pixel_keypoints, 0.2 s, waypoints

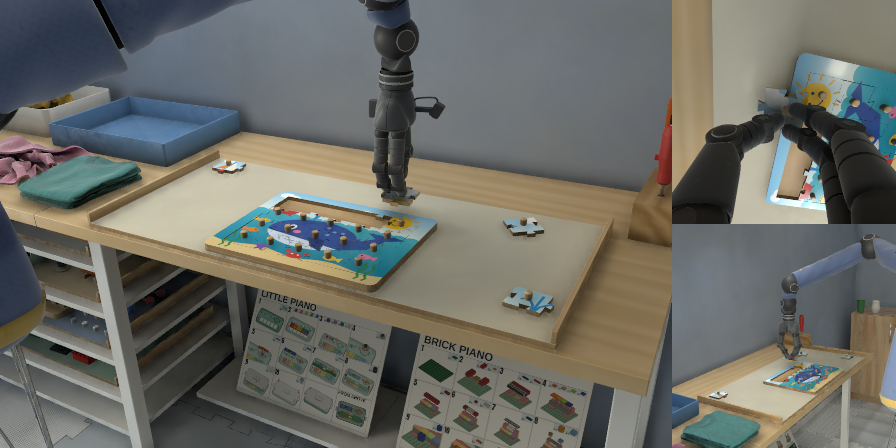R 112 -78 1291, 4 90 43, -37 41 -83, 0, tips 0 -11 177, 15 15 179, -15 8 177. Camera 570, -4 -90 -43

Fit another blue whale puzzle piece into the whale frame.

R553346492553436493553443492t500505498i500495498m500501500
